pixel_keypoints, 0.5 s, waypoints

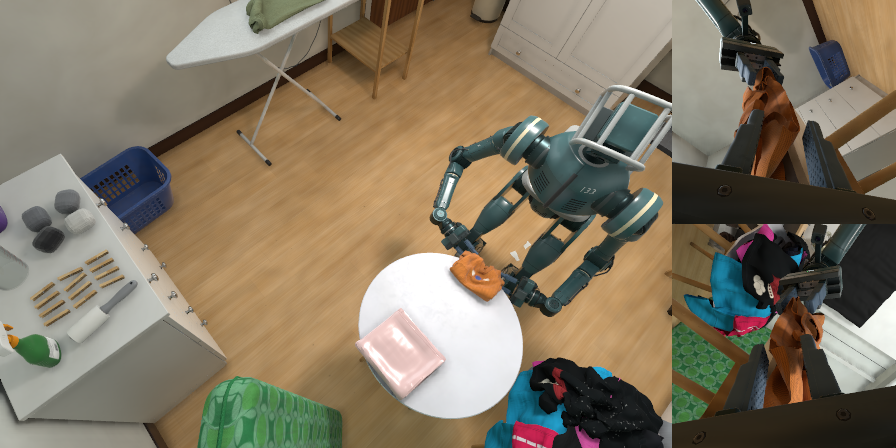R 550 130 1577, 58 78 -26, 63 -62 -46, 31. L 641 219 1537, -82 -46 33, -35 87 35, 38. Base. Camera 2134, 2 -47 -88

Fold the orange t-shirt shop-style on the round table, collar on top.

R614512500631548496635543505 L689604500658583496661578504 B500500500
